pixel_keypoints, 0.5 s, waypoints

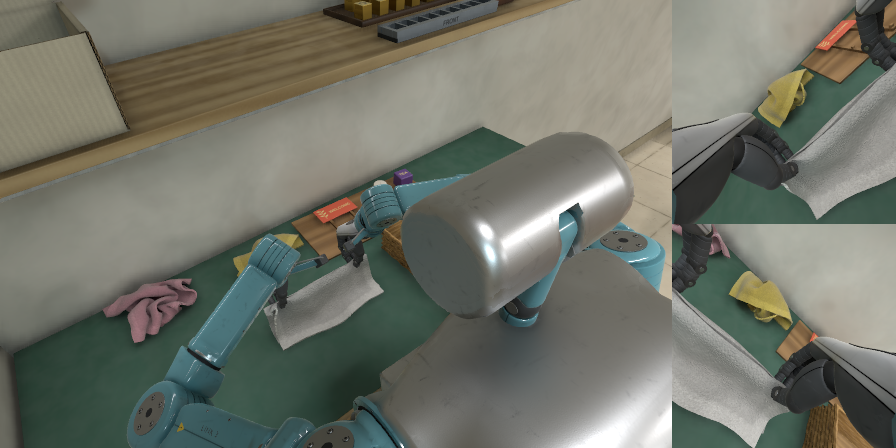R 44 88 967, 14 81 57, -54 -42 73, 6, tips 16 40 123, 21 61 125, 5 61 124. L -123 168 888, 13 81 57, 54 42 -73, 5, tips 18 -39 123, 21 -60 124, 4 -60 124. Base. Camera 794, -6 -75 -66

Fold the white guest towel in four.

R500493563513558547508554542t501513495i499489496m500496498 L422548567439616551436610546t499486495i500509497m500504498 B500500500
